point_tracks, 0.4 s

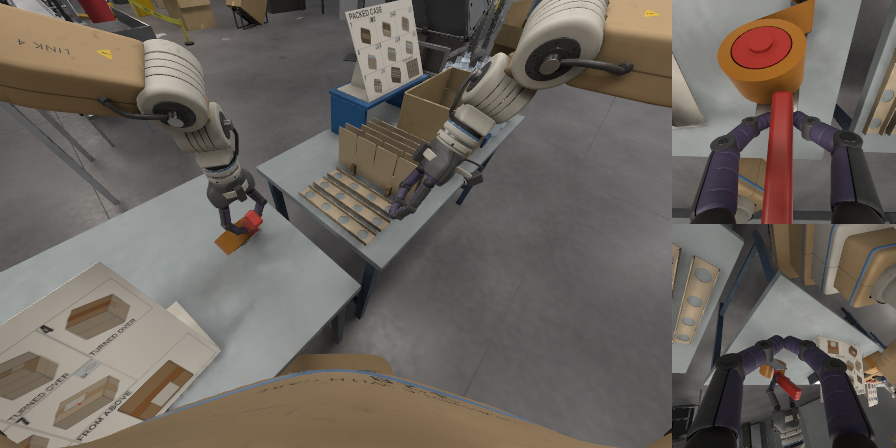R 118 -25 447, -45 68 58, -12 60 -79, 0, tips 0 -7 145, 0 6 146. L -202 0 525, 1 62 79, 65 -60 47, 15, tips 0 15 145, 0 -16 146. Base. Head 0 52. Camera 589, 0 -61 -79
0: (437.4, 159.6, 0.377)
1: (393.8, 207.5, 0.455)
2: (394.7, 213.0, 0.439)
3: (0.000, -0.007, 0.145)
4: (0.000, 0.006, 0.146)
10: (229.6, 184.5, 0.431)
11: (255.1, 218.7, 0.533)
12: (242.8, 227.6, 0.517)
13: (0.000, 0.015, 0.145)
14: (0.000, -0.016, 0.146)
base: (0.000, 0.000, 0.000)
head: (-0.001, 0.908)

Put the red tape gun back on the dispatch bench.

0: (437.2, 159.4, 0.377)
1: (393.8, 207.4, 0.455)
2: (394.6, 212.9, 0.439)
3: (0.000, -0.004, 0.144)
4: (0.000, 0.003, 0.145)
10: (230.5, 196.4, 0.467)
11: (247.7, 224.6, 0.572)
12: (241.3, 229.6, 0.562)
13: (0.000, -0.011, 0.131)
14: (0.000, 0.027, 0.116)
head: (-0.004, 0.909)
